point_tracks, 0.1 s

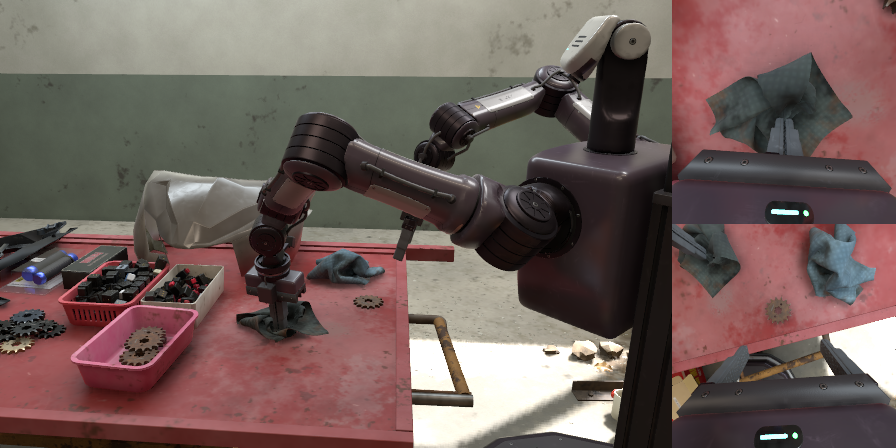R 148 47 1315, -26 89 37, 27 -30 92, 103. L -115 203 1241, 6 89 46, 92 12 -36, 2. Camera 587, 0 -95 -30
0: (420.0, 194.6, 1.271)
1: (397.8, 254.3, 1.258)
2: (407.0, 235.7, 1.371)
10: (273.0, 272.1, 1.186)
11: (284.0, 322.5, 1.237)
12: (274.7, 320.6, 1.245)

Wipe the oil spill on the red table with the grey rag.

0: (419.9, 194.8, 1.271)
1: (399.1, 251.8, 1.274)
2: (405.9, 238.2, 1.356)
10: (273.0, 272.9, 1.186)
11: (283.8, 323.2, 1.238)
12: (275.1, 321.5, 1.245)
